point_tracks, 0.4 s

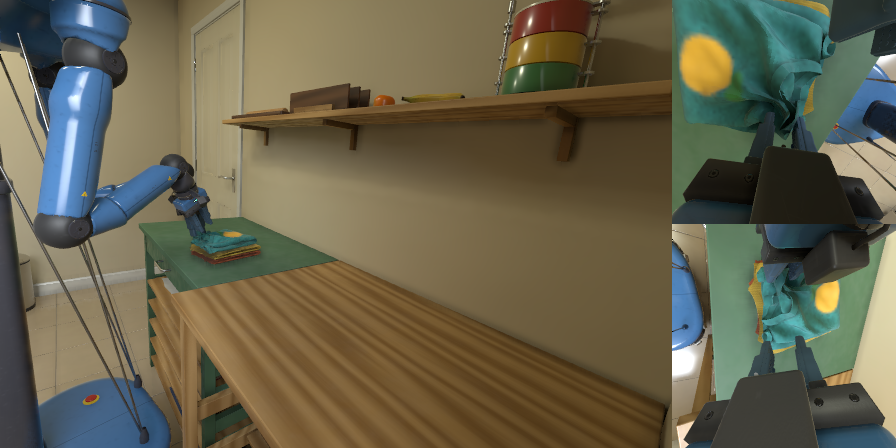R -450 1 1064, 11 76 64, 49 -61 63, 31. L -514 29 1165, 15 97 20, -57 25 -78, 26. Base. Camera 397, 8 -98 -21
0: (187.9, 194.5, 0.987)
1: (196.8, 227.9, 1.048)
2: (208.1, 218.8, 1.080)
10: (188.9, 199.1, 1.141)
11: (191.0, 232.6, 1.146)
12: (202.5, 229.2, 1.183)
base: (0.000, 0.000, 0.000)

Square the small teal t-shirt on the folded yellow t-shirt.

0: (191.9, 192.4, 0.991)
1: (199.6, 226.3, 1.050)
2: (211.4, 217.8, 1.081)
10: (187.2, 193.7, 1.130)
11: (190.0, 227.4, 1.141)
12: (202.2, 223.4, 1.178)
